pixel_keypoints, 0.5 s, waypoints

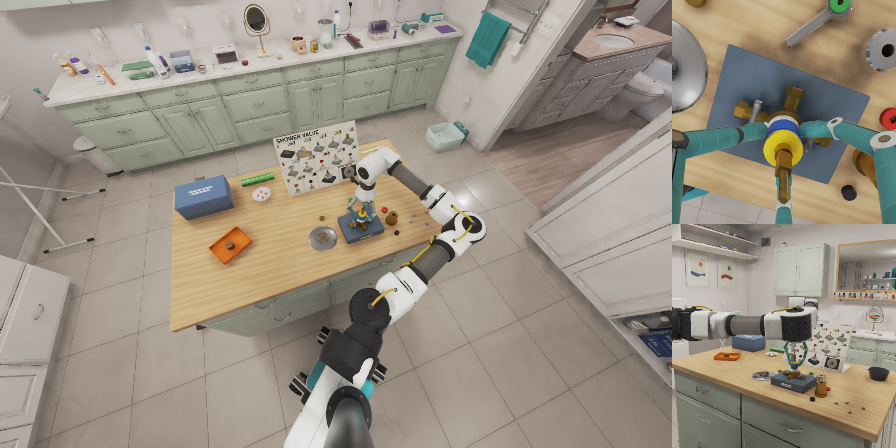R 120 -41 1020, 1 52 85, 99 -15 8, 35, tips 0 -25 199, 21 12 200, -20 12 200. Base. Head -59 58. Camera 1837, 0 -52 -85

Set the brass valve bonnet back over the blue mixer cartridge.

R534435402520467409540462415t500486500i512508500m487508500 B500500500
